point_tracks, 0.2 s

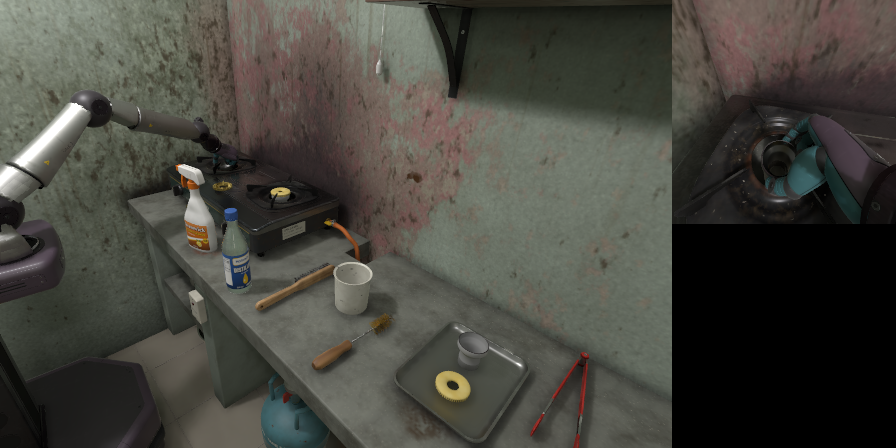R -457 -247 1519, -28 56 78, 85 -22 47, 39, tips 17 9 125, 15 82 126, 6 46 63, -10 43 56, -22 42 50. Base. Camera 636, 3 -88 -47
0: (226.6, 142.5, 1.425)
1: (217.9, 164.7, 1.505)
2: (232.1, 162.6, 1.533)
3: (0.017, 0.009, 0.125)
4: (0.015, 0.082, 0.126)
5: (0.006, 0.046, 0.063)
6: (-0.010, 0.043, 0.056)
7: (-0.022, 0.042, 0.050)
base: (0.000, 0.000, 0.000)

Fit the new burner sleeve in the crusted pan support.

0: (226.7, 142.5, 1.425)
1: (216.9, 164.9, 1.503)
2: (233.1, 162.5, 1.535)
3: (0.016, 0.002, 0.125)
4: (0.015, 0.089, 0.126)
5: (0.006, 0.045, 0.066)
6: (-0.010, 0.042, 0.058)
7: (-0.022, 0.041, 0.051)
